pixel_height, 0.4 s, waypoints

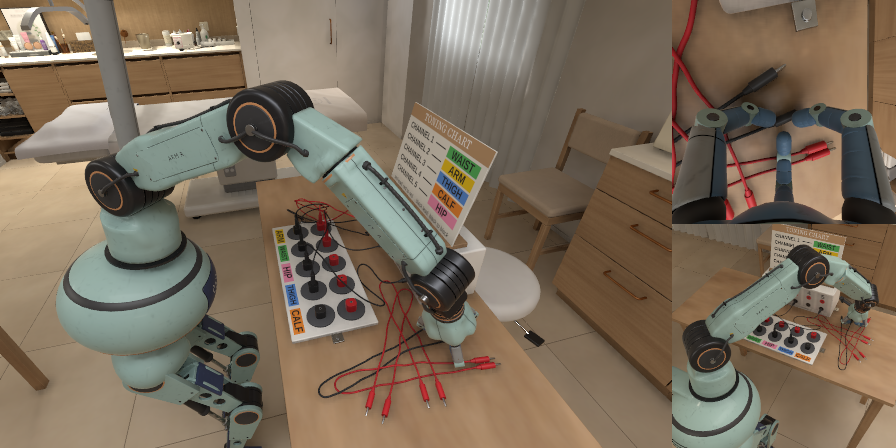R 224 605 442, 29 93 24, 85 -13 -51, 21, tips 0 -19 133, 16 9 133, -16 9 132. Base. Camera 612, -1 57 82, 100 2 0

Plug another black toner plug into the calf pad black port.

R452340007498530501500t500500499i501500500m500500500 B500500500
